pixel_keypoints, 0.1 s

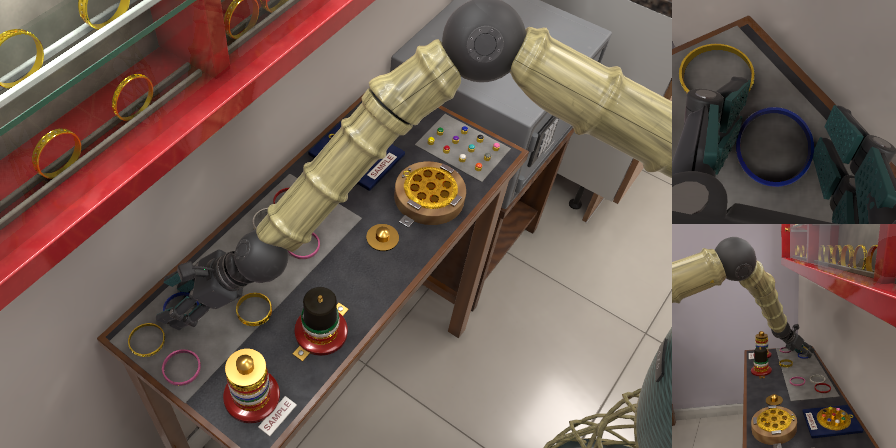R -289 139 1345, -73 38 58, 5 -81 59, 65. Base. Camera 1193, 0 -60 -80

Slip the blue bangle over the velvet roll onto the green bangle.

R382576495336639497344581494 B500500500
